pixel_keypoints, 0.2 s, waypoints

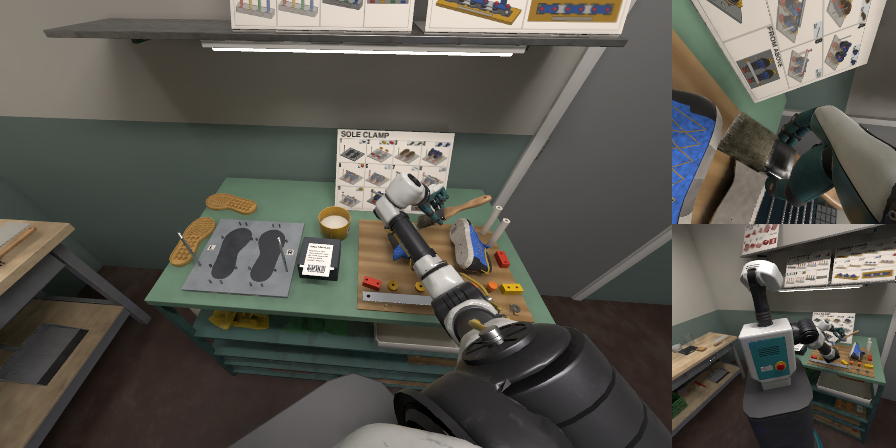R 325 -31 781, 68 63 37, 28 -69 67, 45, tips 15 16 124, 24 76 125, 7 76 125, -10 43 56, -22 41 51. Base. Head -30 45. Camera 670, 0 -70 -71

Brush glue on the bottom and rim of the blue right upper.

R581450490602497496602481485t503531492i498484497m499484496r500500500l500500500 B500500500 E501500
